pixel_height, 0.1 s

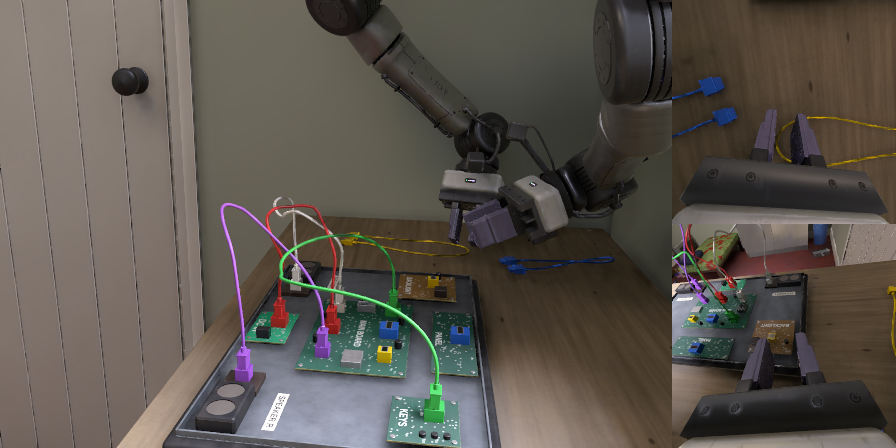R 194 243 836, -91 40 -4, -5 0 100, 30. L 212 308 1014, -21 86 -46, -91 0 42, 21. Base. Camera 344, 0 27 96, 100 -1 0

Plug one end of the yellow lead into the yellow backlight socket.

R478227102 L462243023501504500500
